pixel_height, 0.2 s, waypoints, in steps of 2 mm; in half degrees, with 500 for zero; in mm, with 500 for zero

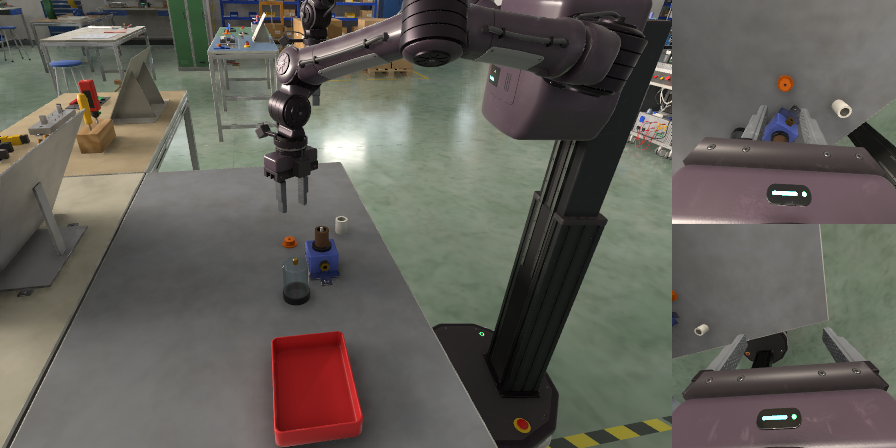R -51 276 1192, 0 100 0, -2 0 100, 110. L -89 420 804, -1 100 -1, 72 1 70, 46. Camera 1400, 1 51 86, 100 -2 0

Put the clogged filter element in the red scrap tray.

R315095562500500500500 L302201498500500499500
